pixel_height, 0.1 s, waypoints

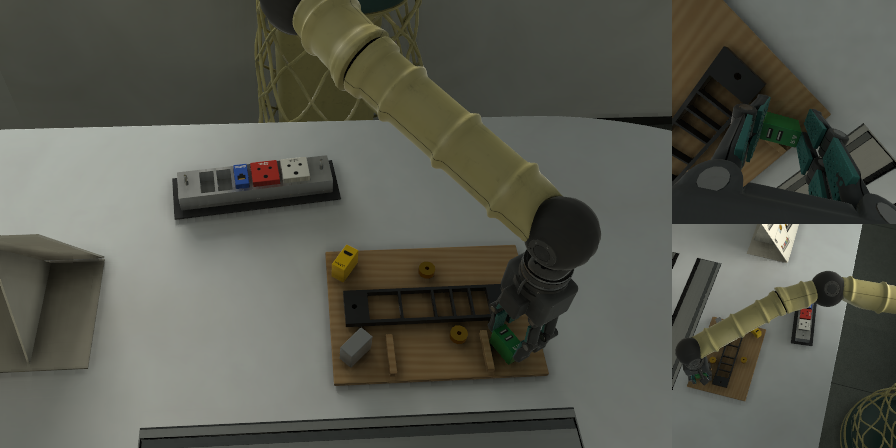R 281 917 517, 0 100 0, 52 0 -85, 44. Base. Camera 969, 2 79 61, 100 -2 0

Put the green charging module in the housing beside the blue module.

R518330052500499500490 B501500500
